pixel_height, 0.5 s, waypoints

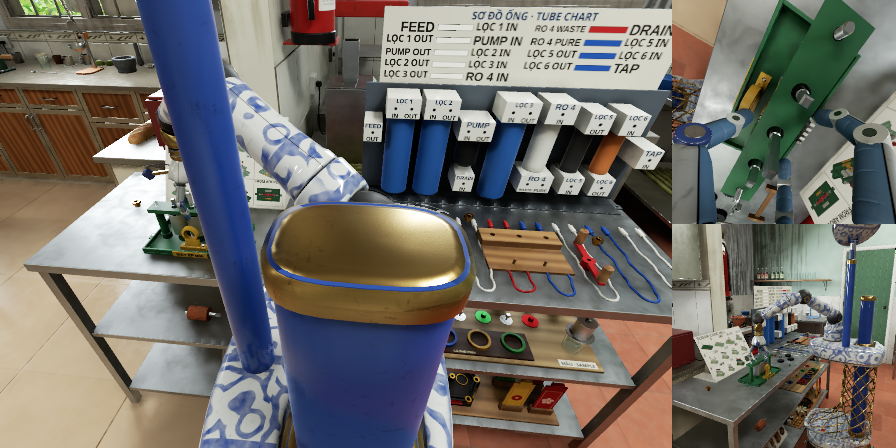R -396 533 805, -4 100 -2, 11 2 99, 78, tips 0 -47 147, 40 24 146, -40 24 146. Base. Camera 649, 0 59 80, 100 0 0

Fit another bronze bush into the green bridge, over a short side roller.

R189182190500500500501t500500500i500500500m500500500
